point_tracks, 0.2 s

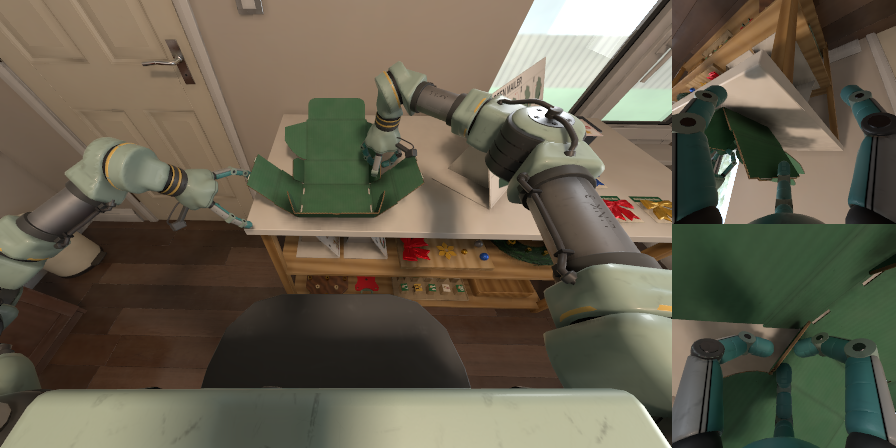R 124 -173 685, -1 50 87, -97 20 -12, 25, tips 0 -21 132, 18 10 132, -18 10 133. L -263 -60 590, 38 16 91, -92 12 36, 136, tips 0 76 147, 66 -38 147, -66 -38 147. Base. Head 0 52. Camera 490, 0 -62 -79
0: (383.1, 133.3, 0.581)
1: (382.6, 165.3, 0.688)
2: (368.5, 167.8, 0.682)
3: (0.000, -0.021, 0.132)
4: (0.018, 0.010, 0.132)
5: (-0.018, 0.010, 0.133)
10: (191.1, 186.4, 0.480)
11: (213.6, 204.8, 0.618)
12: (258.8, 195.3, 0.561)
13: (0.000, 0.076, 0.147)
14: (0.066, -0.038, 0.147)
15: (-0.066, -0.038, 0.147)
base: (0.000, 0.000, 0.000)
head: (-0.001, 0.901)

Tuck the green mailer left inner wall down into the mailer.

0: (383.2, 133.3, 0.581)
1: (381.4, 165.5, 0.687)
2: (369.7, 167.6, 0.683)
3: (0.000, -0.019, 0.132)
4: (0.014, 0.008, 0.132)
5: (-0.014, 0.007, 0.133)
10: (191.2, 186.4, 0.480)
11: (213.7, 204.8, 0.618)
12: (258.9, 195.3, 0.561)
13: (0.000, 0.075, 0.147)
head: (0.000, 0.900)
